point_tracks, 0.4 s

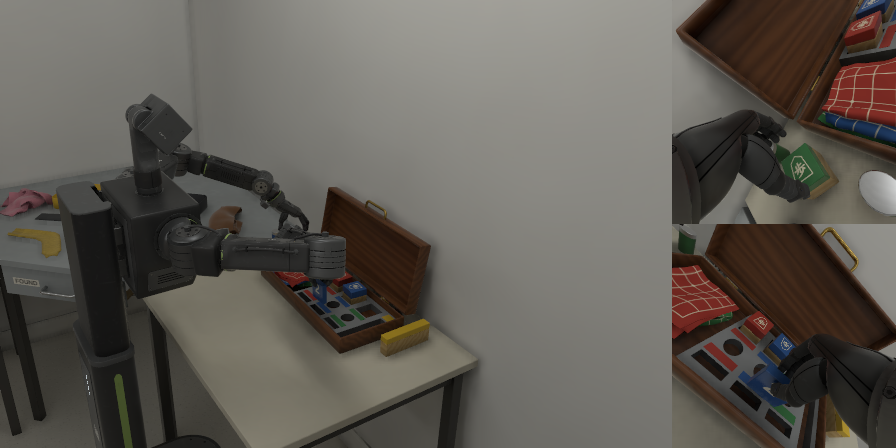R -50 167 1824, 2 89 45, 82 -27 50, 10, tips 13 29 104, 17 51 105, 3 52 104, -11 50 102, -23 50 92. L -149 27 2184, -1 91 42, -100 2 -6, 67, tips 13 0 104, 18 -79 105, 3 -79 105, -11 -79 102, -24 -80 90. Base. Camera 1048, 2 -91 -42
0: (315.9, 244.6, 1.770)
1: (313.1, 283.0, 1.817)
2: (321.7, 279.7, 1.832)
3: (0.013, 0.029, 0.104)
4: (0.017, 0.051, 0.105)
5: (0.003, 0.052, 0.104)
6: (-0.011, 0.050, 0.102)
7: (-0.023, 0.050, 0.092)
10: (291.1, 198.5, 2.134)
11: (279.0, 230.9, 2.181)
12: (304.3, 230.5, 2.187)
13: (0.013, 0.000, 0.104)
14: (0.018, -0.079, 0.105)
15: (0.003, -0.079, 0.105)
16: (-0.011, -0.079, 0.102)
17: (-0.024, -0.080, 0.090)
base: (0.000, 0.000, 0.000)

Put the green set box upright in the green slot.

0: (313.8, 249.5, 1.785)
1: (312.4, 286.8, 1.834)
2: (318.2, 284.6, 1.844)
3: (0.012, 0.043, 0.099)
4: (0.017, 0.042, 0.102)
5: (0.003, 0.050, 0.103)
6: (-0.010, 0.047, 0.101)
10: (290.3, 200.4, 2.144)
11: (278.2, 232.5, 2.193)
12: (303.4, 232.4, 2.197)
13: (0.013, 0.001, 0.104)
17: (-0.023, -0.080, 0.090)
